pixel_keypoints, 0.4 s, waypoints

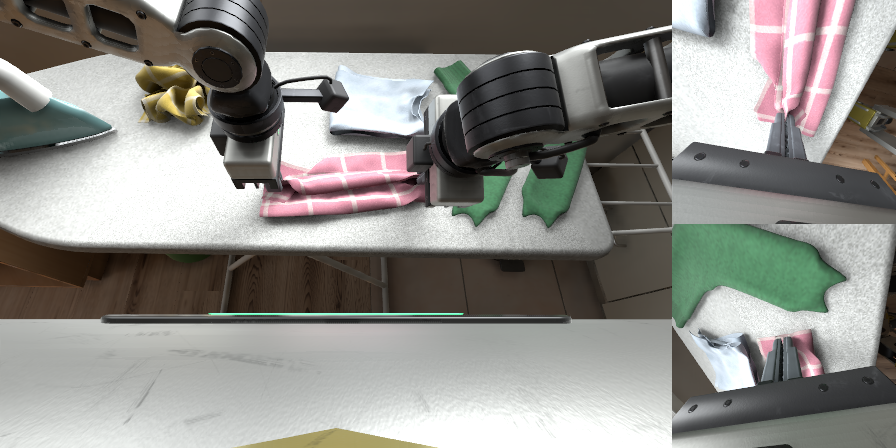R 124 -68 441, 0 7 100, 0 100 -7, 2. L -85 -59 437, 0 40 92, 0 92 -40, 2. Base. Head 0 66. Camera 1275, 0 -41 -91

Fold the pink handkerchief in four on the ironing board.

R623379491589414493590434493 L415338489437441494437424490 B500500500
